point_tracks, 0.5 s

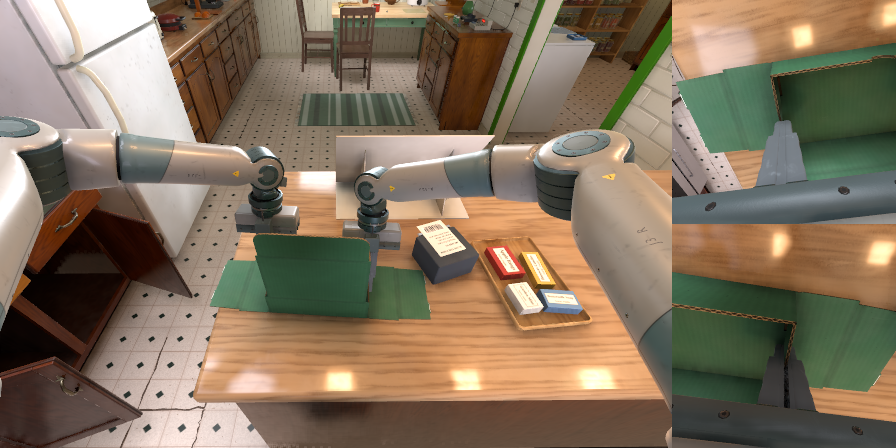R 76 151 757, -2 89 45, 100 5 -5, 2. L -150 109 736, -2 84 54, 100 5 -4, 0. Base. Camera 662, 0 -71 -70
0: (369.3, 242.1, 0.703)
1: (361.3, 283.7, 0.757)
2: (370.3, 284.3, 0.756)
10: (268.2, 226.5, 0.671)
11: (277.1, 268.2, 0.736)
12: (268.9, 267.7, 0.736)
base: (0.000, 0.000, 0.000)

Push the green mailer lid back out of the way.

0: (369.1, 246.1, 0.711)
1: (361.5, 287.1, 0.765)
2: (369.5, 287.5, 0.764)
10: (268.5, 193.1, 0.617)
11: (277.1, 241.0, 0.682)
12: (269.3, 238.8, 0.688)
